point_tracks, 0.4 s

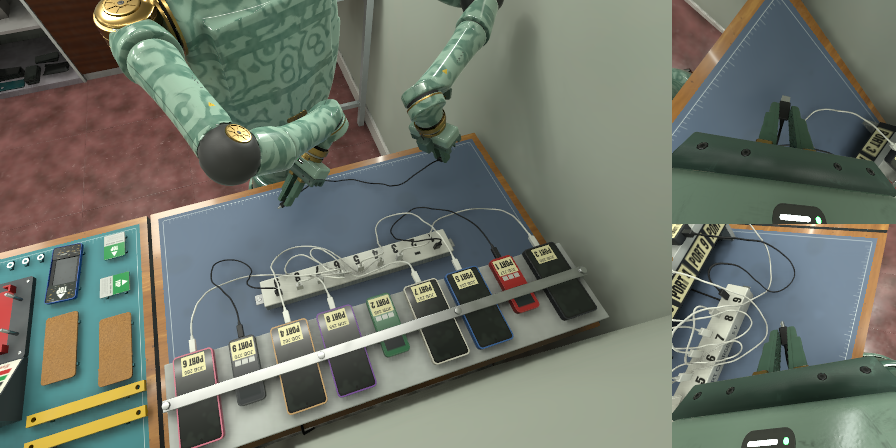R -120 -60 838, -49 78 39, -71 -61 34, 11. L 272 -176 897, 43 39 81, 65 49 -58, 15. Base. Camera 832, -1 -47 -88
0: (308.1, 155.1, 0.791)
1: (289.6, 201.7, 0.833)
2: (281.0, 194.1, 0.843)
10: (431.0, 125.6, 0.800)
11: (446.4, 157.1, 0.887)
12: (435.2, 152.0, 0.907)
base: (0.000, 0.000, 0.000)

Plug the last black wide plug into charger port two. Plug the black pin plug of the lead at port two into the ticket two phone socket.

0: (317.3, 157.6, 0.772)
1: (303.6, 207.6, 0.810)
2: (296.3, 203.8, 0.816)
10: (430.1, 129.3, 0.781)
11: (439.5, 165.7, 0.869)
12: (431.9, 164.1, 0.880)
